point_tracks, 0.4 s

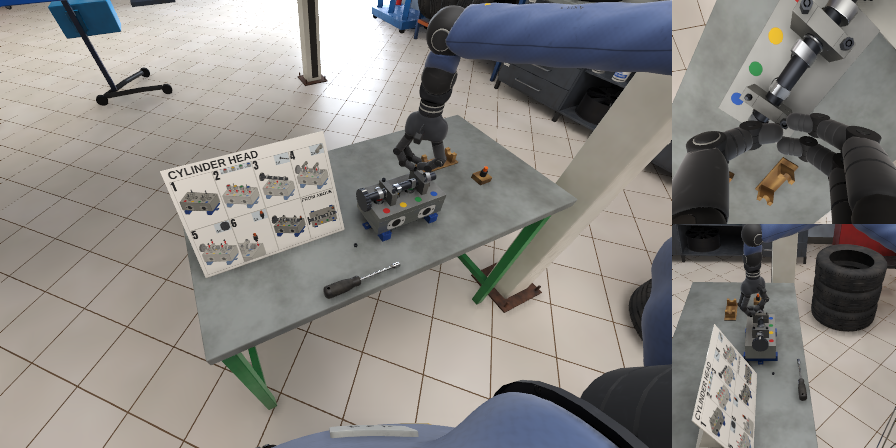R 240 -170 894, 0 65 76, -84 -40 35, 0, tips 0 -13 159, 15 12 161, -15 3 157. Base. Head -12 49. Camera 1541, 0 -65 -76
0: (424.2, 130.6, 0.803)
1: (418.5, 167.3, 0.890)
2: (412.2, 165.0, 0.897)
3: (0.000, -0.013, 0.159)
4: (0.015, 0.012, 0.161)
5: (-0.015, 0.003, 0.157)
base: (0.000, 0.000, 0.000)
head: (-0.209, 0.855)

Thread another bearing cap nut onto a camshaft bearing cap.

0: (425.6, 131.8, 0.800)
1: (418.0, 169.5, 0.885)
2: (415.2, 165.3, 0.898)
3: (0.000, -0.006, 0.155)
4: (0.015, 0.001, 0.155)
5: (-0.015, 0.002, 0.156)
